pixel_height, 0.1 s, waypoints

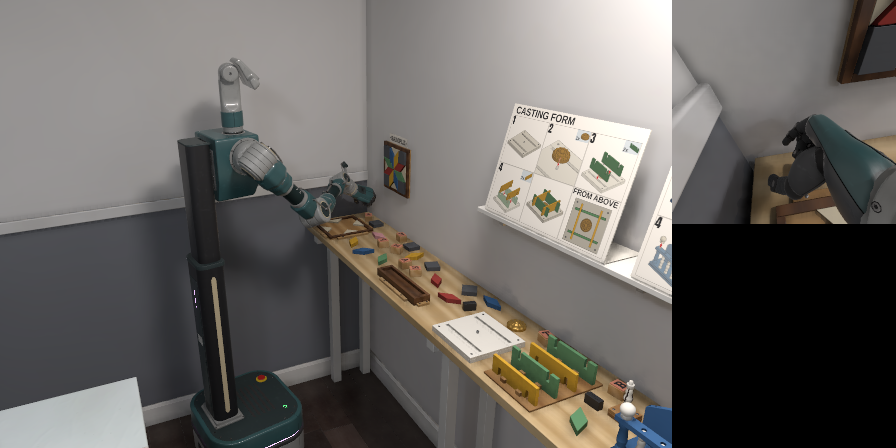R 109 802 2387, 2 75 66, 100 -1 -2, 32, tips 15 15 124, 15 80 125, 6 43 74, -10 40 66, -21 39 59. Base. Camera 882, -1 36 93, 100 2 0

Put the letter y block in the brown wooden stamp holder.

R363201078500500500501t500500500i500500500m500500500r500500500l500500499 B500500500
